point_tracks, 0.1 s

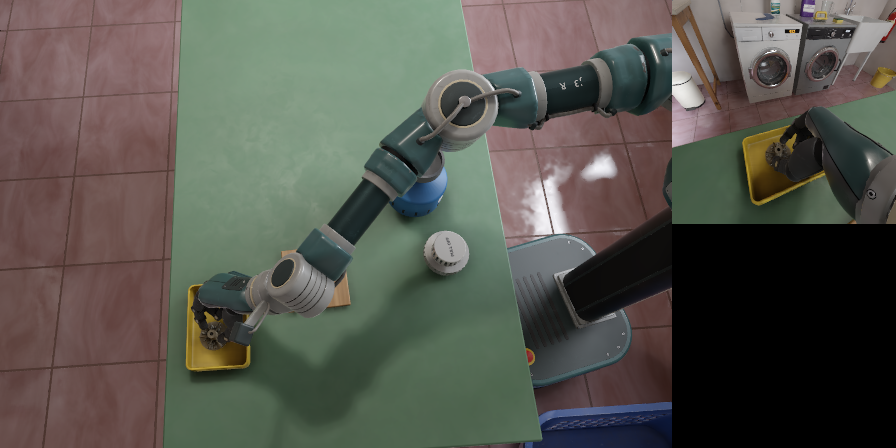R -199 172 874, -30 70 65, -82 -53 20, 12, tips 15 28 124, 15 66 125, 7 43 71, -10 40 65, -22 40 58. Base. Camera 915, 0 -35 -94
0: (224.3, 282.5, 0.797)
1: (219.8, 334.6, 0.871)
2: (204.6, 323.4, 0.878)
3: (0.015, 0.028, 0.124)
4: (0.015, 0.066, 0.125)
5: (0.007, 0.043, 0.071)
6: (-0.010, 0.040, 0.065)
7: (-0.022, 0.040, 0.058)
base: (0.000, 0.000, 0.000)

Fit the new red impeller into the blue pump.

0: (243.8, 271.9, 0.787)
1: (234.4, 325.8, 0.861)
2: (218.1, 311.8, 0.868)
3: (0.015, 0.025, 0.124)
4: (0.015, 0.068, 0.125)
5: (0.007, 0.043, 0.073)
6: (-0.010, 0.040, 0.066)
